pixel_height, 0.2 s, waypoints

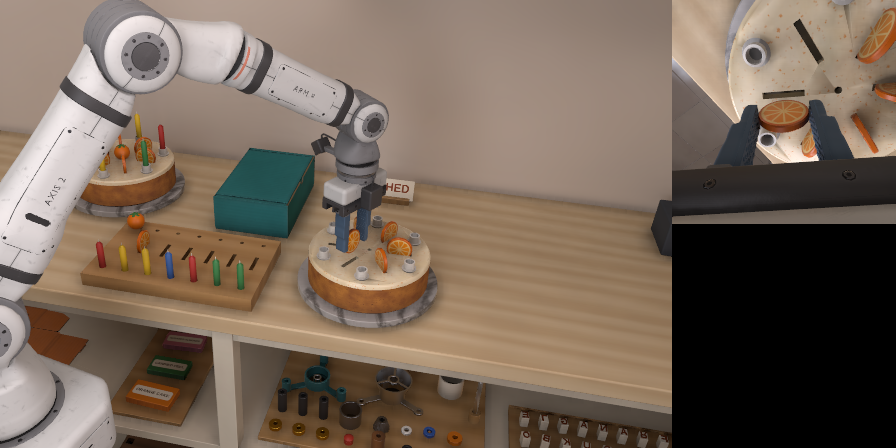R 52 625 990, -1 100 -1, 66 1 75, 41. Base. Camera 752, 2 52 86, 100 -4 0

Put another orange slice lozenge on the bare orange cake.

R351239125500500500499 B500500500
